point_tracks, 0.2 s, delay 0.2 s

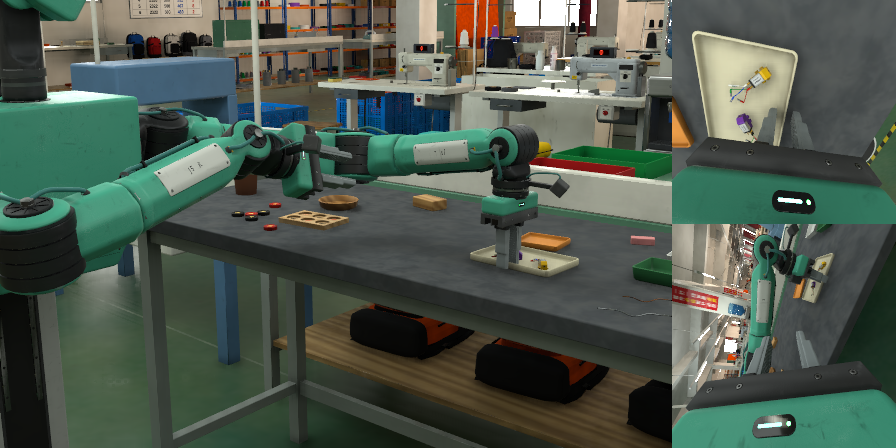R 15 -90 1429, 76 10 64, 13 94 -31, 36. L 310 65 1552, 1 97 24, -71 17 -68, 22. Camera 458, -1 -97 -24
0: (286.4, 158.1, 1.353)
1: (341.7, 153.6, 1.438)
2: (346.3, 184.8, 1.421)
10: (509.5, 194.0, 1.524)
11: (499.9, 261.4, 1.538)
12: (513.3, 256.8, 1.566)

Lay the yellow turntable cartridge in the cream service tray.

0: (286.3, 157.9, 1.353)
1: (341.6, 153.4, 1.438)
2: (346.2, 184.6, 1.421)
10: (505.7, 164.0, 1.513)
11: (495.3, 232.3, 1.526)
12: (510.3, 227.9, 1.557)
